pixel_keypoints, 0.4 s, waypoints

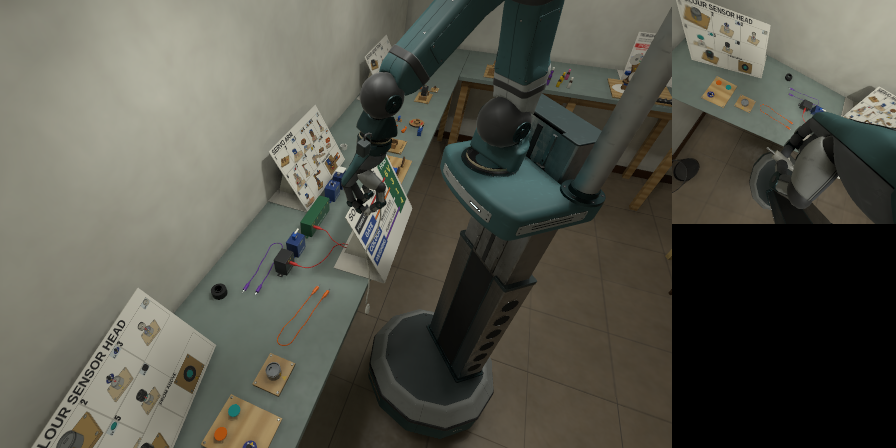R 75 -22 759, 39 88 26, -66 7 75, 0, tips 18 35 106, 19 55 107, 7 45 63. Base. Camera 1043, 0 -72 -70

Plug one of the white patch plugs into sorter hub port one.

R513403500539482500531484500t503519491i505480481m500500500 B522498393
